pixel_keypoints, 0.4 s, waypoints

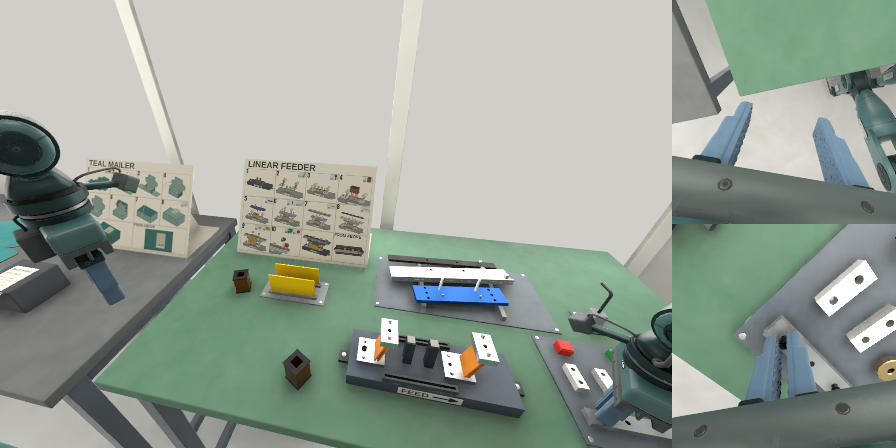R 439 305 417, 0 86 51, 66 -38 65, 8. L -346 91 386, 0 85 52, 80 31 -51, 58. Base. Head 11 31. Camera 513, 0 -86 -52

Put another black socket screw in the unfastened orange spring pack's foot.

R820680445772760457769743450 L226485501 B500500500
